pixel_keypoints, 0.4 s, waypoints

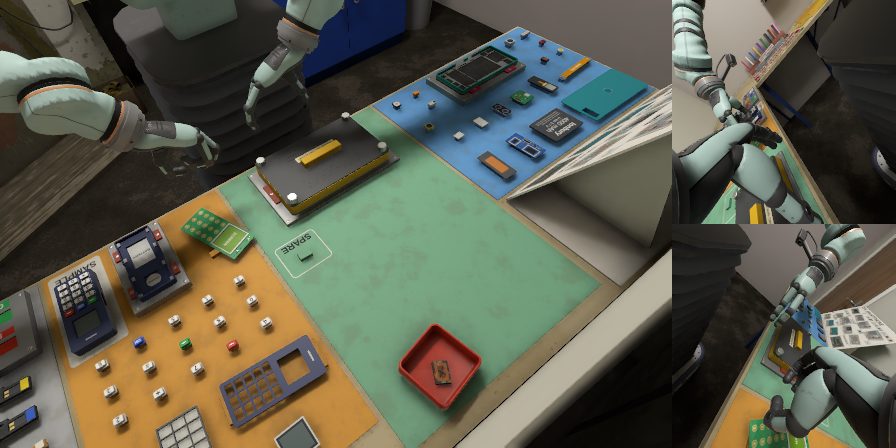R -217 -80 614, 9 60 80, 93 -33 14, 11, tips 15 23 90, 14 56 92, 5 36 62. L -99 -199 689, 8 60 79, 81 -50 30, 81, tips 13 14 102, 17 -92 102, 3 -93 103. Base. Camera 500, -9 -59 -80

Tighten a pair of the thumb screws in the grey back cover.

R334337495355435496377425498t500500500i500500500m500500500 L433239495471318497423354497t500500499i500500500m500500500 B501500500
